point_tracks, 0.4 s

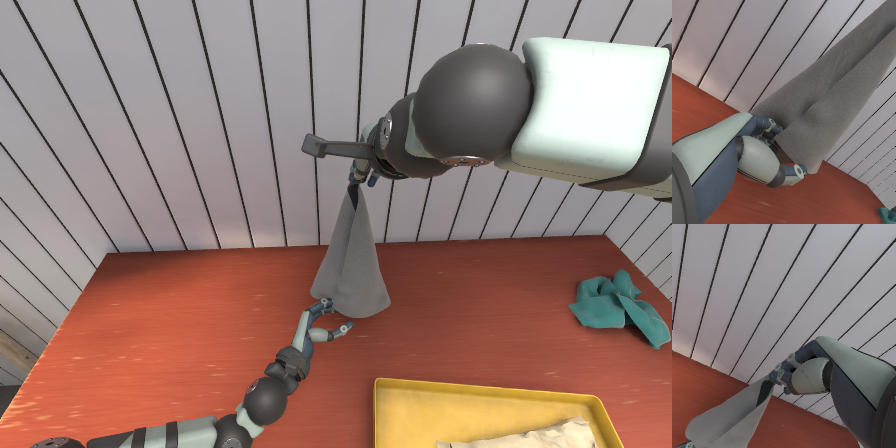R 30 -68 464, -27 50 82, 17 -82 55, 0, tips 11 43 101, 18 37 104, 3 44 106, -11 38 102. L 14 179 637, 93 -22 28, 36 63 -69, 36, tips 13 -16 104, 18 -64 105, 3 -64 105, -11 -64 102. Base. Head -3 42. Camera 1541, 0 -74 -67
0: (390.2, 109.9, 0.365)
1: (354.9, 180.9, 0.458)
2: (356.8, 170.6, 0.469)
3: (0.011, 0.043, 0.101)
4: (0.018, 0.037, 0.104)
5: (0.003, 0.044, 0.106)
6: (-0.011, 0.038, 0.102)
10: (282.8, 333.3, 0.603)
11: (347.8, 325.9, 0.618)
12: (337.2, 302.6, 0.656)
13: (0.013, -0.016, 0.104)
14: (0.018, -0.064, 0.105)
15: (0.003, -0.064, 0.105)
16: (-0.011, -0.064, 0.102)
base: (0.000, 0.000, 0.000)
head: (-0.054, 0.732)

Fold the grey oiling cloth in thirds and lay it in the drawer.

0: (390.1, 109.8, 0.365)
1: (354.8, 180.8, 0.458)
2: (356.7, 170.6, 0.469)
3: (0.018, 0.072, 0.080)
4: (0.015, 0.017, 0.091)
5: (0.004, 0.031, 0.099)
6: (-0.011, 0.039, 0.102)
10: (285.1, 335.1, 0.599)
11: (350.6, 328.2, 0.613)
12: (340.0, 304.6, 0.652)
13: (0.013, -0.015, 0.104)
head: (-0.055, 0.732)
